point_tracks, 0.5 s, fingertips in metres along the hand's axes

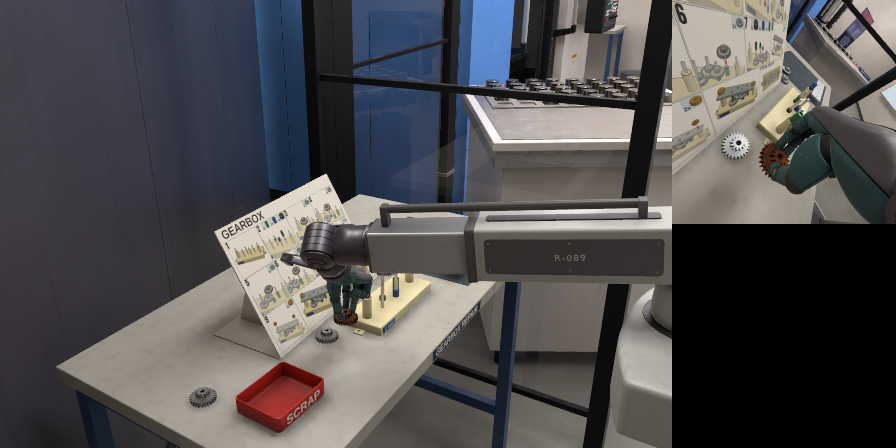R 20 181 1320, 4 92 39, 48 -36 80, 19, tips 15 30 122, 23 65 123, 6 64 123, -8 29 64, -17 31 56. Base. Camera 778, -3 -92 -39
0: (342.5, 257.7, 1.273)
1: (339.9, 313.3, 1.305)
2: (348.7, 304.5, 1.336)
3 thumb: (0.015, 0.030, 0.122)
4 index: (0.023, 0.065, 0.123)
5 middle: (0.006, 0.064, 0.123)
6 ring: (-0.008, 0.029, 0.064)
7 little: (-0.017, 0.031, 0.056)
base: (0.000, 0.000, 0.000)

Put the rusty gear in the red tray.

0: (316.3, 284.4, 1.214)
1: (318.8, 340.6, 1.249)
2: (318.7, 333.8, 1.272)
3 thumb: (0.015, 0.041, 0.118)
4 index: (0.023, 0.060, 0.122)
5 middle: (0.006, 0.057, 0.120)
6 ring: (-0.008, 0.029, 0.063)
7 little: (-0.017, 0.031, 0.057)
